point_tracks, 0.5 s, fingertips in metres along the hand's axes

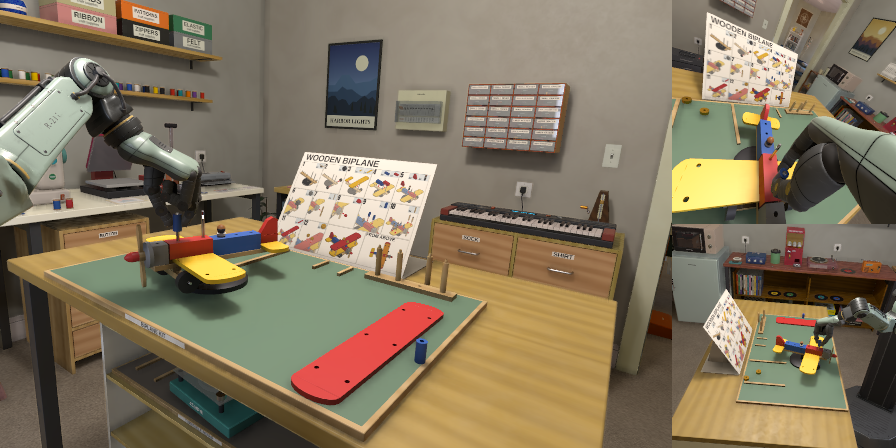R -297 -11 793, -7 93 37, 98 -1 20, 2, tips 20 41 148, 21 70 150, 8 54 76, -13 51 67. Base. Camera 332, 5 -97 -22
0: (171.5, 153.7, 0.749)
1: (170.2, 217.2, 0.791)
2: (182.4, 217.1, 0.795)
3 thumb: (0.020, 0.041, 0.148)
4 index: (0.021, 0.070, 0.150)
5 middle: (0.008, 0.054, 0.076)
6 ring: (-0.013, 0.051, 0.067)
base: (0.000, 0.000, 0.000)

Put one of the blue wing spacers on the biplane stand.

0: (171.8, 160.8, 0.752)
1: (170.9, 223.7, 0.794)
2: (182.2, 223.6, 0.798)
3 thumb: (0.022, 0.051, 0.145)
4 index: (0.023, 0.061, 0.147)
